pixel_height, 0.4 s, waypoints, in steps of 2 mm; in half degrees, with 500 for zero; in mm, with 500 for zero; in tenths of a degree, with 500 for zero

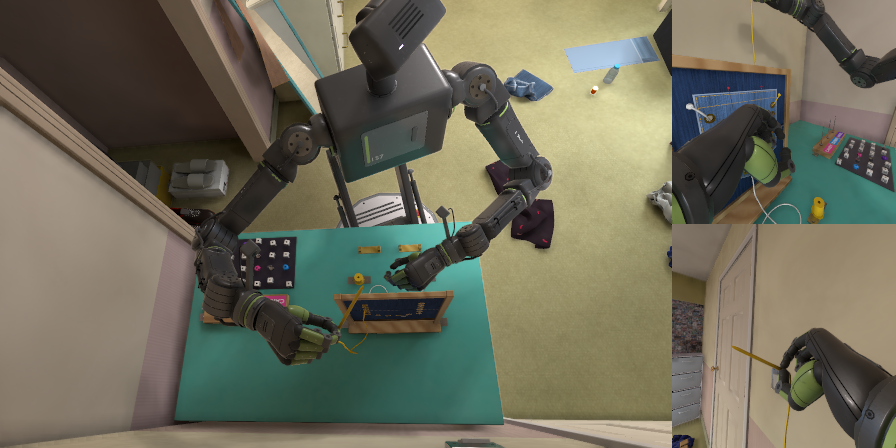R -83 653 95, 90 42 -9, 28 -74 -62, 0, tips 17 37 106, 20 52 107, 7 45 63, -10 43 56, -22 41 51. L -2 982 297, -81 59 8, 43 49 76, 5, tips 18 -32 107, 18 -62 108, 6 -43 74, -10 -40 66, -21 -39 60. Base. Camera 1206, -13 91 41, 99 14 0

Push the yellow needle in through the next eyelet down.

R359345201481468515500t502509496i501491493m500500500r500499501l500500500 L377279107453513485499t500500500i500500500m500500500r500500500l500500500 B500500500
